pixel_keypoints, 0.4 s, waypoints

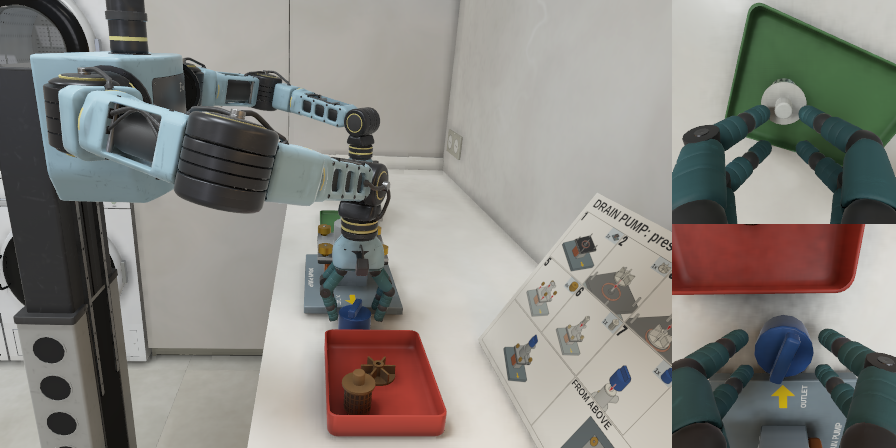R 33 143 855, -3 94 34, -100 -2 -5, 60, tips 19 -38 131, 19 38 131, -19 38 131, -19 -38 131. L 55 -38 1283, -3 94 33, -38 -32 87, 24, tips 18 20 131, 19 -20 131, -19 -19 131, -19 19 131. Base. Camera 463, 4 -94 -34

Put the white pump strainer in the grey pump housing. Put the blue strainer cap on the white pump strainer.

R521540507542636506493636506t500501500i500500500m500500500r500500500 L523412502516476504524485499t500500500i500500500m500500500r500500500 B500500500
